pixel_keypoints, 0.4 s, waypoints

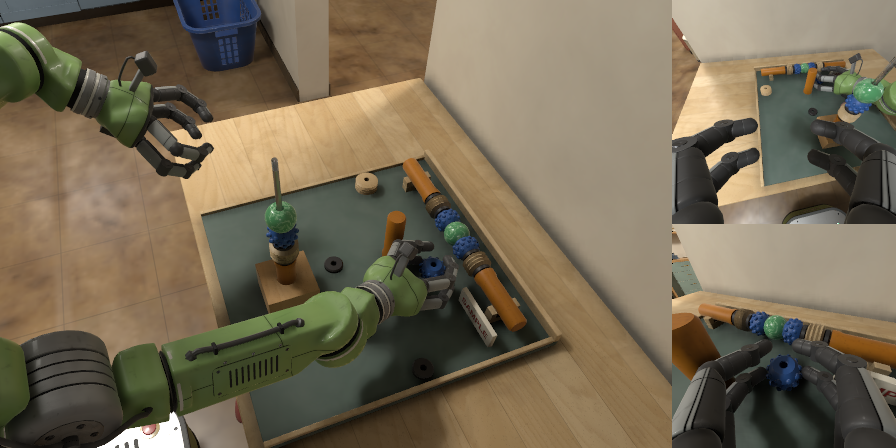R 158 63 847, 65 -28 70, 71 54 -45, 21, tips 18 -20 145, 18 17 144, -18 28 147, -18 -29 147. L -192 -119 774, 78 30 55, 16 75 -64, 53, tips 18 34 134, 18 -35 134, -18 -34 134, -18 34 134. Base. Camera 731, 1 -65 -76

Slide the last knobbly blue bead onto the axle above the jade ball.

R541581427577527437604558427t500496501i500508503m500492500r500508499 L288327500370405498369353502t500500500i500500500m500500500r500500500
